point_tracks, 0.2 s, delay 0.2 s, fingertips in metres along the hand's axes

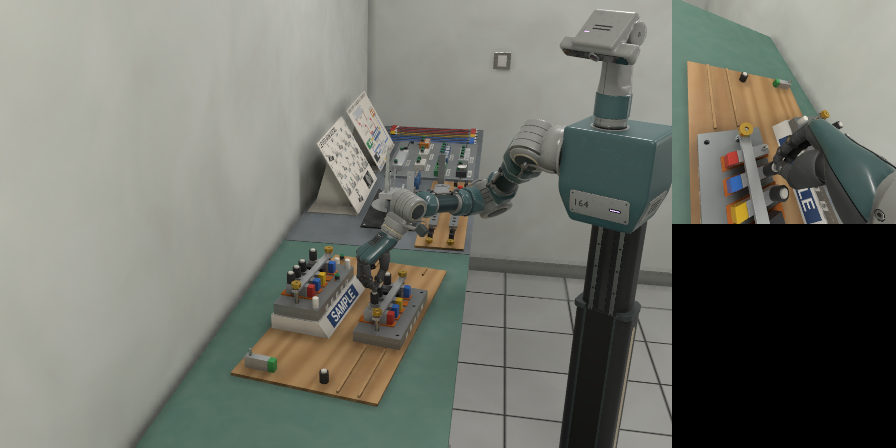R 98 158 1827, 2 93 38, -91 17 -38, 0, tips 14 45 122, 23 50 124, 5 51 124, -10 40 58, -21 40 52. Base. Camera 959, -1 -93 -38
0: (373.2, 241.8, 1.781)
1: (376.6, 284.0, 1.830)
2: (369.7, 285.6, 1.823)
3 thumb: (0.014, 0.045, 0.122)
4 index: (0.023, 0.050, 0.124)
5 middle: (0.005, 0.051, 0.124)
6 ring: (-0.010, 0.040, 0.058)
7 little: (-0.021, 0.040, 0.052)
base: (0.000, 0.000, 0.000)

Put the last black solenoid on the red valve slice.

0: (366.1, 244.1, 1.736)
1: (372.4, 286.7, 1.788)
2: (359.9, 289.6, 1.774)
3 thumb: (0.015, 0.027, 0.124)
4 index: (0.025, 0.065, 0.126)
5 middle: (0.007, 0.067, 0.125)
6 ring: (-0.010, 0.040, 0.063)
7 little: (-0.020, 0.040, 0.059)
base: (0.000, 0.000, -0.001)
